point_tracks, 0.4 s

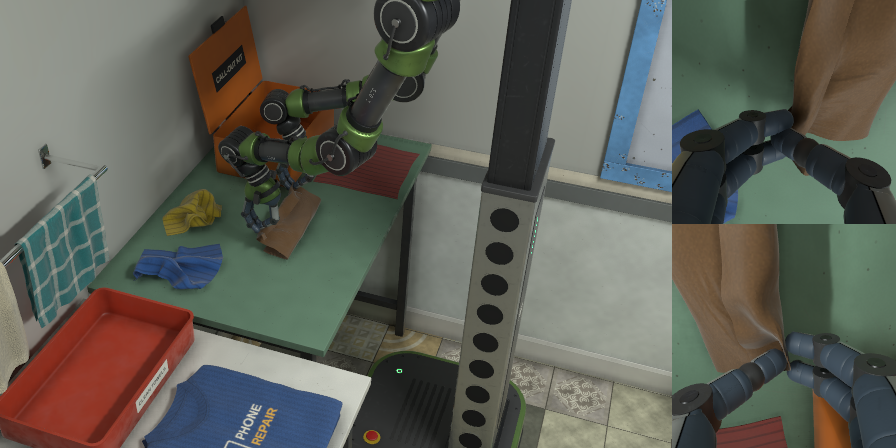R -115 -108 2340, -12 77 63, -93 -31 19, 0, tips 0 -7 142, 12 10 145, -12 9 145. L -194 6 2187, -12 76 63, 93 31 -19, 0, tips 0 0 140, 12 -2 144, -12 -3 144. Base. Camera 1401, 1 -80 -60
0: (297.0, 146.8, 2.265)
1: (296.1, 184.2, 2.338)
2: (289.3, 182.0, 2.342)
3: (0.000, -0.007, 0.142)
4: (0.012, 0.010, 0.145)
5: (-0.012, 0.009, 0.145)
10: (261.9, 188.0, 2.111)
11: (262.4, 226.6, 2.185)
12: (255.2, 224.1, 2.189)
13: (0.000, 0.000, 0.140)
14: (0.012, -0.002, 0.144)
15: (-0.012, -0.003, 0.144)
base: (0.000, 0.000, 0.000)

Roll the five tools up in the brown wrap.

0: (293.1, 150.2, 2.276)
1: (293.5, 187.6, 2.349)
2: (286.6, 185.5, 2.353)
3: (0.000, 0.009, 0.133)
4: (0.012, -0.006, 0.138)
5: (-0.012, -0.006, 0.138)
10: (258.5, 191.9, 2.123)
11: (260.1, 230.3, 2.196)
12: (253.0, 228.1, 2.200)
13: (0.000, -0.014, 0.132)
14: (0.012, 0.011, 0.137)
15: (-0.012, 0.010, 0.137)
